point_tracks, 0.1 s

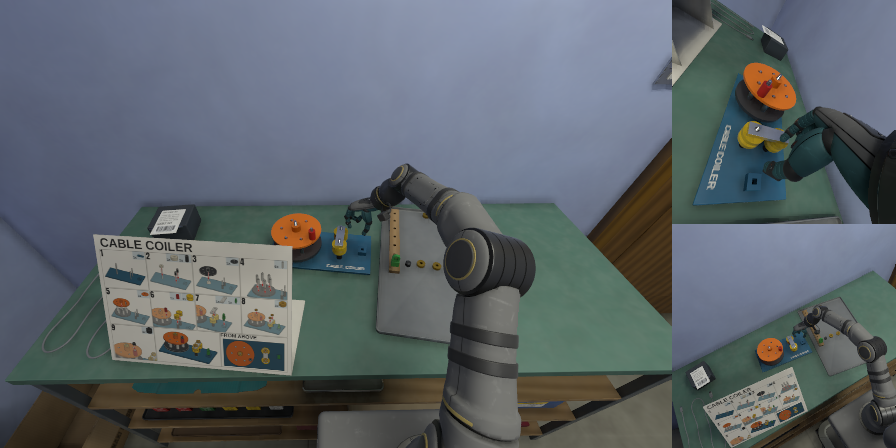R 60 13 798, -7 79 61, -81 -40 43, 22, tips 13 16 104, 13 64 105, 5 37 63. Base. Camera 675, 0 -74 -68
0: (361.1, 191.4, 0.725)
1: (362.2, 230.5, 0.789)
2: (349.8, 224.6, 0.807)
3: (0.013, 0.016, 0.104)
4: (0.013, 0.064, 0.105)
5: (0.005, 0.037, 0.063)
base: (0.000, 0.000, 0.000)

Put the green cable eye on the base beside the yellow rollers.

0: (376.3, 194.7, 0.718)
1: (373.4, 235.0, 0.778)
2: (362.4, 227.3, 0.801)
